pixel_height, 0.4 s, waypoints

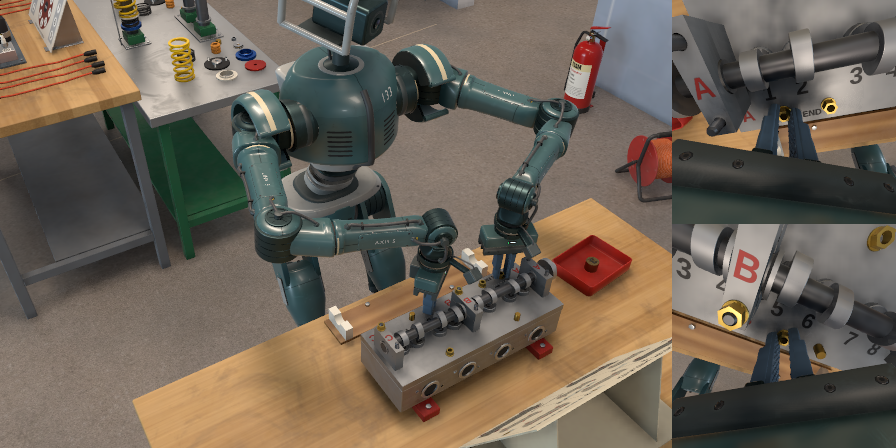R 178 1040 976, -1 100 0, -39 0 -92, 12. L 344 1039 1071, 0 100 0, -100 0 -10, 12. Base. Camera 1162, -1 64 77, 100 2 0

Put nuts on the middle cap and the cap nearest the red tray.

R429297141500498500488 L501266136500499500488
